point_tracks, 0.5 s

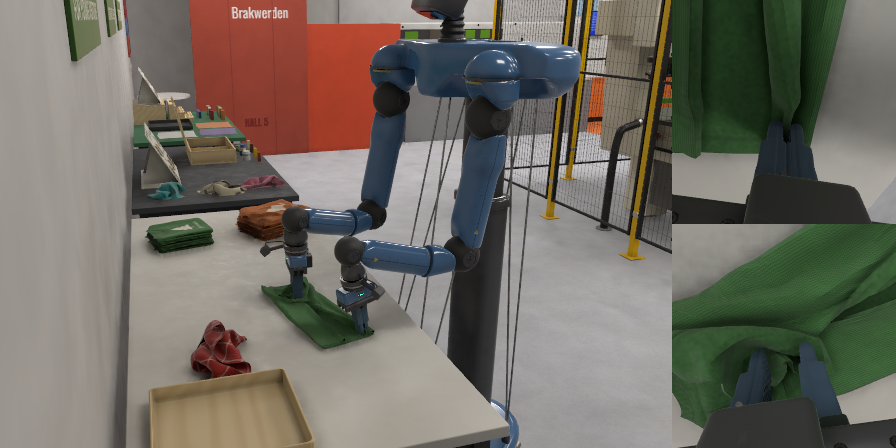R -115 199 1847, 1 95 32, 22 31 -93, 27. L 68 271 1663, 16 91 39, 85 -32 41, 4. Base. Camera 800, 0 -95 -31
0: (294.7, 252.5, 1.809)
1: (294.6, 287.5, 1.869)
2: (297.2, 294.0, 1.826)
10: (354.2, 286.0, 1.616)
11: (364.6, 323.7, 1.668)
12: (357.0, 327.2, 1.658)
base: (0.000, 0.000, 0.000)

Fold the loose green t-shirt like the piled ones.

0: (295.1, 254.1, 1.811)
1: (294.8, 289.2, 1.869)
2: (297.3, 295.4, 1.828)
10: (354.1, 286.1, 1.616)
11: (364.1, 324.0, 1.667)
12: (357.5, 327.1, 1.659)
